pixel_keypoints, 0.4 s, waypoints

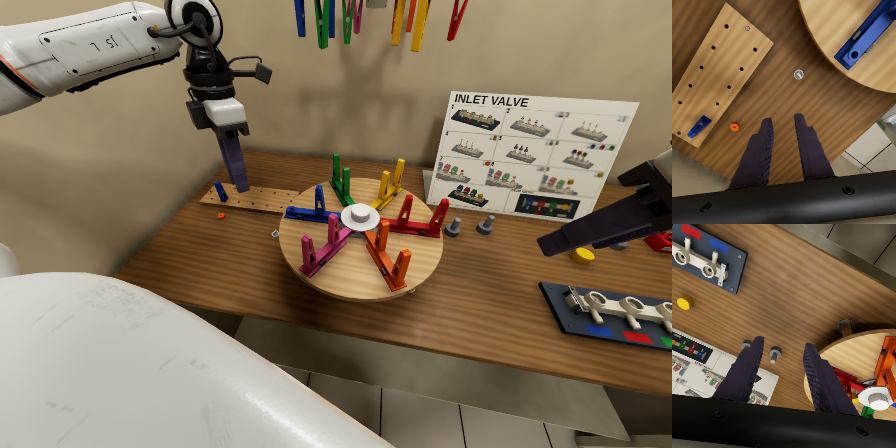R 292 20 272, 8 38 92, -99 16 2, 50. L -207 -90 480, -5 73 68, 60 57 -56, 27. Base. Head 28 46. Camera 444, 0 -70 -72

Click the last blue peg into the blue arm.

R875445502767516501709530501 L362354670390430664375424633
